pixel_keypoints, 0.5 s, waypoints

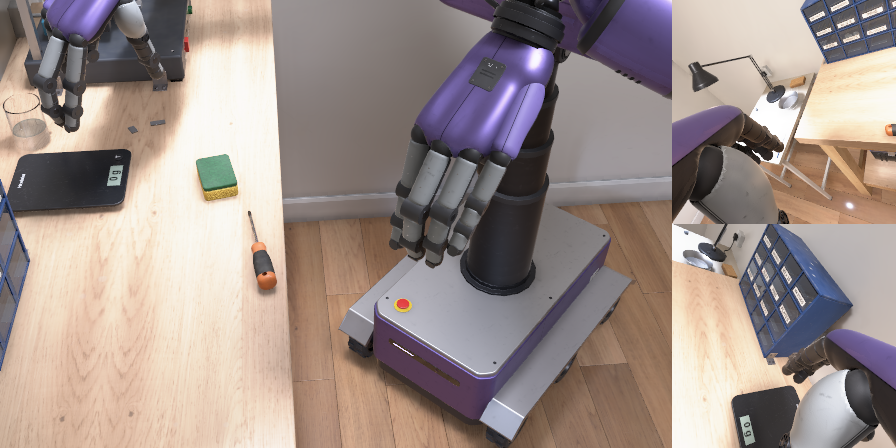R -399 -236 1450, 0 73 68, -64 52 -56, 168, tips 26 -19 216, 41 182 219, 11 183 219, -17 69 121, -37 67 108. L 157 -33 1139, 1 74 68, 64 -52 56, 168, tips 26 19 216, 37 -182 218, 7 -183 219, -22 -184 213, -49 -181 180. Camera 1886, 0 -73 -68

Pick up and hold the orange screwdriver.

R296249473346314464268366484t500515501i500475501m500476500r500501495l501502496 L619389503630416513576544512
